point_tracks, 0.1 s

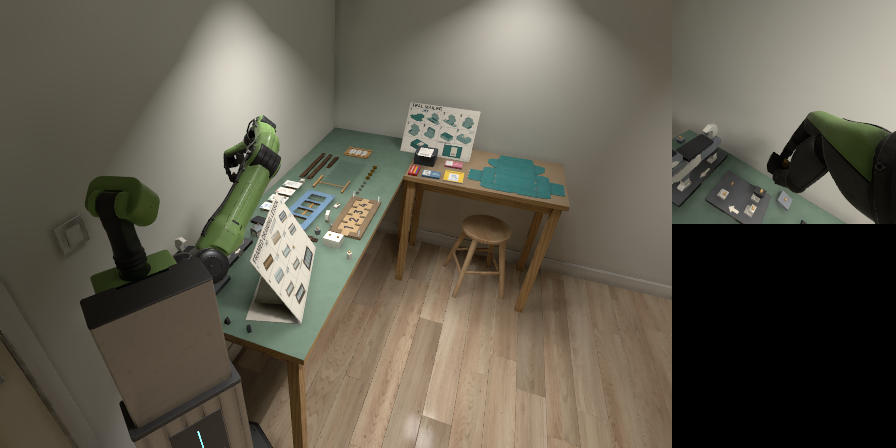R -385 -183 1532, -13 91 39, -96 -22 19, 6, tips 15 31 124, 16 59 126, 6 45 63, -10 44 55. Base. Camera 1072, 2 -82 -57
0: (233.4, 142.6, 1.485)
1: (235.4, 174.8, 1.530)
2: (229.2, 173.5, 1.534)
3: (0.015, 0.031, 0.124)
4: (0.016, 0.059, 0.126)
5: (0.006, 0.045, 0.063)
6: (-0.010, 0.044, 0.055)
base: (0.000, 0.000, 0.000)

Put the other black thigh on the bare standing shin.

0: (233.8, 145.1, 1.493)
1: (235.2, 177.0, 1.538)
2: (230.4, 175.9, 1.542)
3: (0.016, 0.042, 0.121)
4: (0.018, 0.048, 0.122)
